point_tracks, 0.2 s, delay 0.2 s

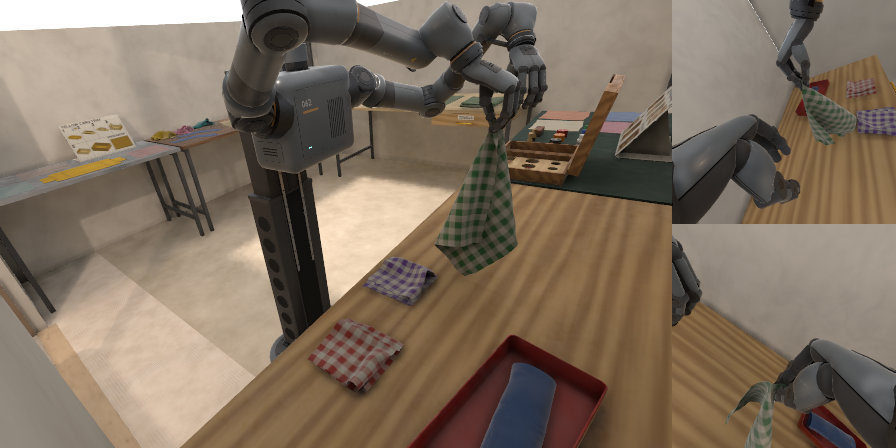R 344 -218 719, 19 81 56, 80 20 -57, 0, tips 17 42 123, 24 53 126, 6 48 125, -13 48 121. L 467 -316 867, 5 90 44, 1 -44 90, 36, tips 17 -20 123, 26 -73 125, 6 -73 124, -15 -73 121. Base. Camera 1379, -11 -88 -47
0: (500.0, 61.5, 0.652)
1: (490.2, 121.6, 0.725)
2: (500.2, 121.9, 0.713)
3: (0.017, 0.042, 0.123)
4: (0.024, 0.053, 0.126)
5: (0.006, 0.048, 0.125)
6: (-0.013, 0.048, 0.121)
10: (524.3, 48.8, 0.815)
11: (510.3, 99.8, 0.892)
12: (520.6, 102.2, 0.842)
13: (0.017, -0.020, 0.123)
14: (0.026, -0.073, 0.125)
15: (0.006, -0.073, 0.124)
16: (-0.015, -0.073, 0.121)
base: (0.000, 0.000, 0.000)

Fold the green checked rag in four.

0: (501.3, 57.9, 0.648)
1: (491.6, 118.4, 0.721)
2: (501.7, 118.6, 0.710)
3: (0.020, 0.068, 0.112)
4: (0.023, 0.034, 0.117)
5: (0.006, 0.039, 0.120)
10: (526.1, 43.5, 0.815)
11: (510.9, 95.0, 0.893)
12: (521.6, 97.1, 0.842)
14: (0.026, -0.074, 0.124)
